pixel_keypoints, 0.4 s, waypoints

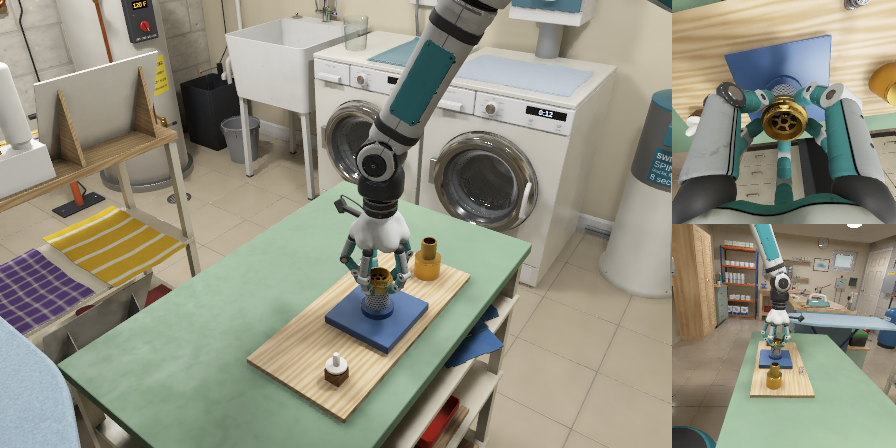R 78 102 1000, 2 84 54, 98 9 -17, 49, tips 0 -32 147, 31 -10 146, 20 27 147, -19 26 146, -31 -10 147. Base. Camera 730, -2 -84 -54

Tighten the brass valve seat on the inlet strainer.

R542499500522578498561581501t500498499i501500500m502502500r499501500l498499500 B500500500
